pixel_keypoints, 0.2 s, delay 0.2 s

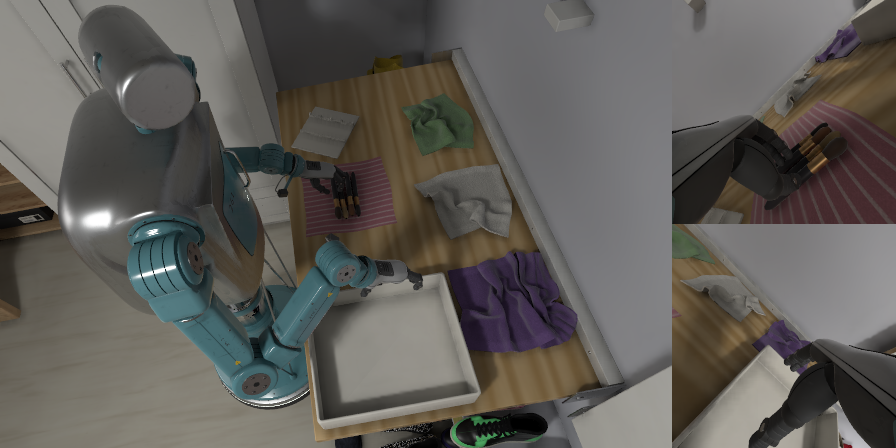R 122 145 1041, 10 54 84, 98 -21 1, 96, tips 15 -12 123, 21 106 124, 4 106 125. L -9 -105 1367, 34 47 82, -93 31 21, 23, tips 15 -28 124, 21 -66 125, 4 -66 125. Base. Camera 1915, -11 -54 -84

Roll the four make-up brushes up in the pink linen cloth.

R552557500t500500500i500500500m500500500 L481408485486448486497443490t500500500i500500500m500500500
